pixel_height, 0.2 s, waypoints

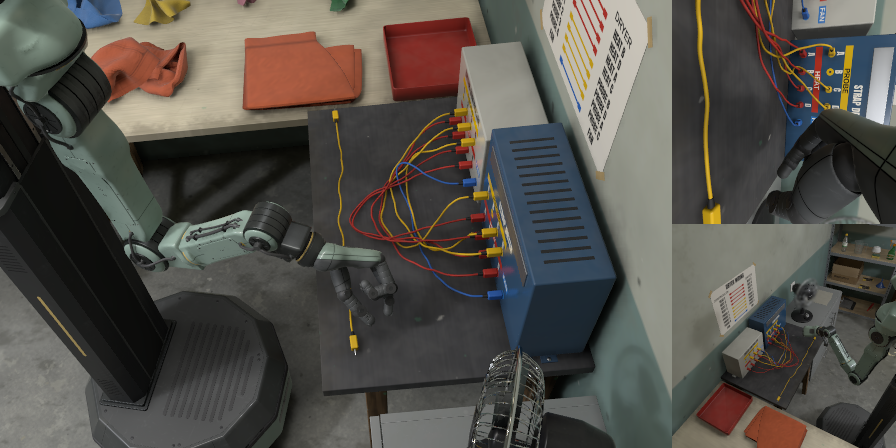R -7 1150 649, 36 64 -68, 88 1 48, 8, tips 20 37 148, 21 76 150, 8 52 89, -13 48 79. Base. Camera 1222, -6 80 60, 100 7 0

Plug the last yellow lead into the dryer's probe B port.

R361320061500519501499t500500500i500500500m500500500r500500500
